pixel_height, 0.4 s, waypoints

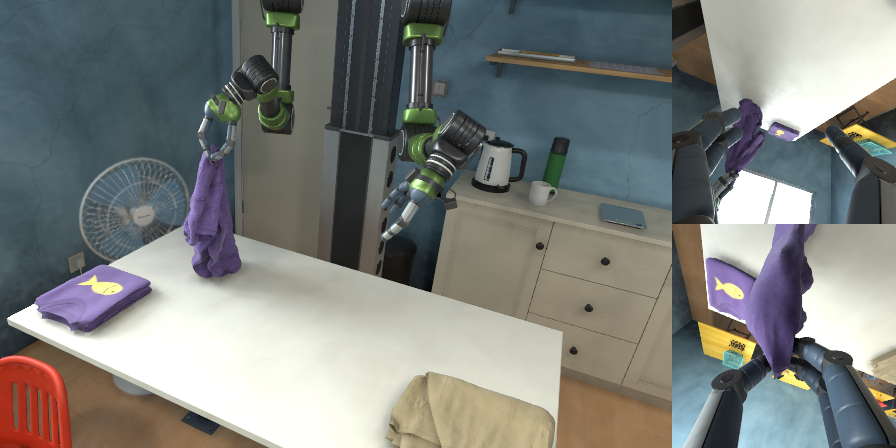R -285 387 1199, -16 92 -35, 98 19 4, 0, tips 0 -7 146, 12 6 147, -12 3 147. L 148 431 960, -52 82 24, -14 20 -97, 92, tips 0 55 146, 12 -54 146, -12 -54 146. Base. Camera 798, 3 42 91, 100 -7 0

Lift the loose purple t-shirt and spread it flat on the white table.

R222127487492496506501t500527484i500480489m500479488 L389219367500500500501t500500500i500500500m500500500 B500500500
